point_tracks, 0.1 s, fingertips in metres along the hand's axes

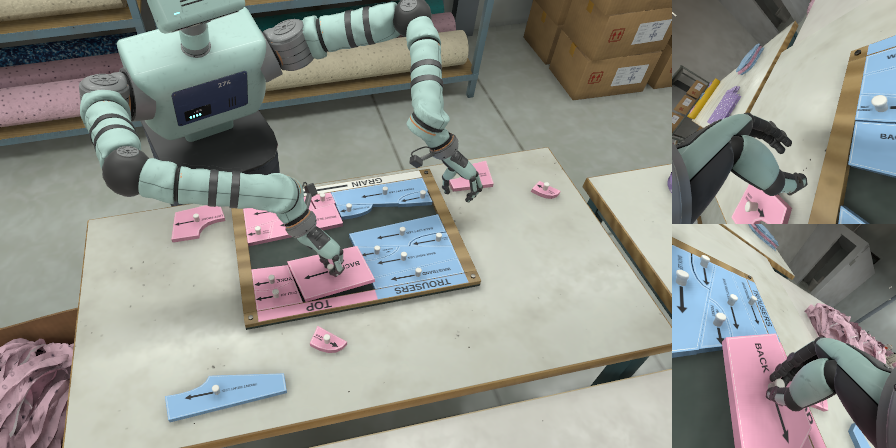R -10 92 1161, 10 64 76, 75 46 -48, 6, tips 13 27 104, 20 45 105, 6 46 105. L 286 -72 1288, 2 65 76, -93 -28 25, 38, tips 12 -14 104, 20 -65 105, 5 -65 105. Base. Camera 990, -1 -65 -76
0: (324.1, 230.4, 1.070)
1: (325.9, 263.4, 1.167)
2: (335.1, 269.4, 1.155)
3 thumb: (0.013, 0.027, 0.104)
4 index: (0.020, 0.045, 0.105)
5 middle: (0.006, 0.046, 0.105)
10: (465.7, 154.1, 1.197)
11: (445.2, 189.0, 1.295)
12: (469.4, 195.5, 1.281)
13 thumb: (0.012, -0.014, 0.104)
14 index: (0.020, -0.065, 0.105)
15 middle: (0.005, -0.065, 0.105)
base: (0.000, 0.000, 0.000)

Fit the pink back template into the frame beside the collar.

0: (326.9, 228.2, 1.073)
1: (327.8, 263.5, 1.167)
2: (334.5, 268.5, 1.157)
3 thumb: (0.014, 0.032, 0.103)
4 index: (0.019, 0.041, 0.104)
5 middle: (0.005, 0.046, 0.105)
10: (465.8, 154.1, 1.197)
11: (445.2, 189.0, 1.295)
12: (469.4, 195.4, 1.281)
13 thumb: (0.013, -0.014, 0.104)
